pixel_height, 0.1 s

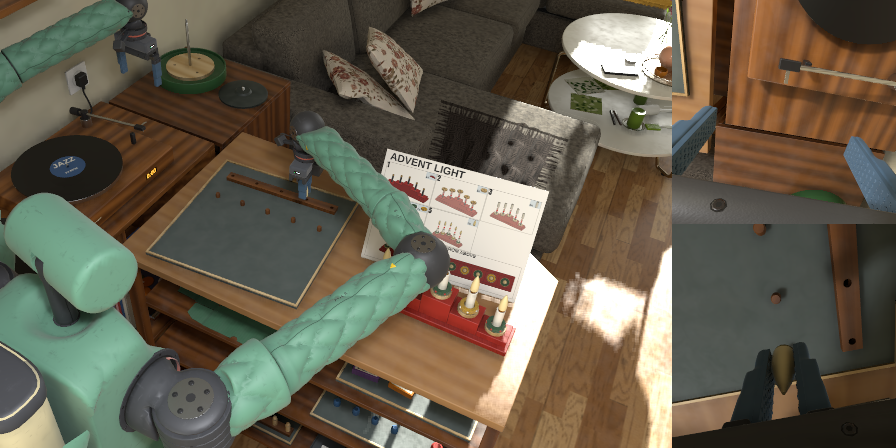R -9 1232 1429, 0 100 0, 37 0 93, 18. L -482 1071 1708, 0 100 0, -87 0 49, 110. Camera 1361, 4 69 73, 100 -6 0

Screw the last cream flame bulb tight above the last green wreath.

R319197139500483500491 L140074290500500500500
